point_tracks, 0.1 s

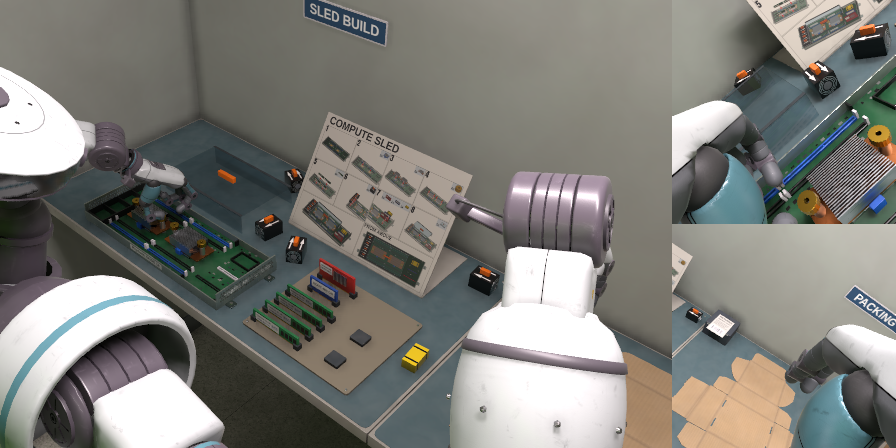R 252 113 857, -2 80 60, 67 -44 60, 119, tips 21 -14 152, 30 130 154, 6 130 155. L -404 -22 1778, -3 80 60, -81 33 -48, 16, tips 24 -33 133, 26 -84 135, 9 -55 92. Base. Camera 1133, 2 -80 -60
0: (571.8, 238.8, 0.784)
1: (519.0, 351.2, 0.815)
2: (577.0, 289.9, 0.899)
3: (0.021, -0.014, 0.152)
4: (0.030, 0.130, 0.154)
5: (0.006, 0.130, 0.155)
10: (163.9, 172.9, 1.706)
11: (162.4, 216.6, 1.770)
12: (176.0, 211.7, 1.787)
13: (0.024, -0.033, 0.133)
14: (0.026, -0.084, 0.135)
15: (0.009, -0.055, 0.092)
base: (0.000, 0.000, 0.000)

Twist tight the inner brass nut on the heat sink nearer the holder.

0: (571.8, 238.9, 0.784)
1: (518.9, 351.3, 0.815)
2: (576.9, 290.0, 0.899)
10: (163.9, 172.8, 1.706)
11: (162.4, 216.6, 1.769)
12: (176.1, 211.6, 1.787)
13: (0.025, -0.032, 0.133)
15: (0.009, -0.055, 0.093)
